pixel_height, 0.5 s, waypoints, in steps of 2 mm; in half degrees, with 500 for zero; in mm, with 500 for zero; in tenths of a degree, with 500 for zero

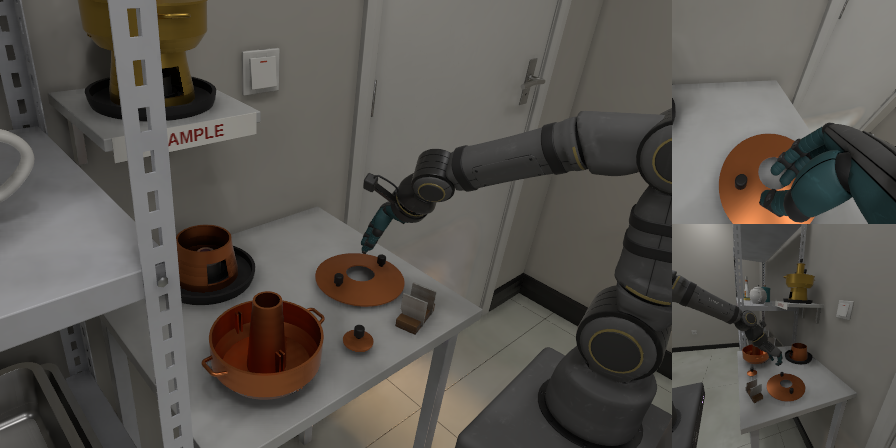R 93 504 827, -45 89 -10, 15 18 97, 16, tips 13 25 105, 18 54 106, 3 54 106. Base. Camera 1427, 4 49 87, 100 -7 0

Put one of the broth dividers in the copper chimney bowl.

R422259456507536460501t500499500i500500500m500500500 B500500500
